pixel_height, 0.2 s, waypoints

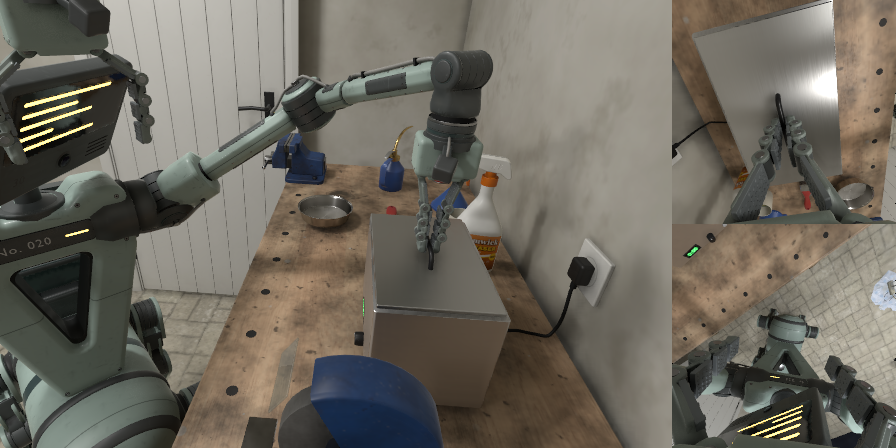R -283 162 449, 0 100 0, -75 0 -66, 116. L 158 309 527, 0 100 1, -100 0 5, 7. Camera 522, 2 48 88, 100 -5 0

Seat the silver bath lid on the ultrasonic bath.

R086149360 L428238214500500500540
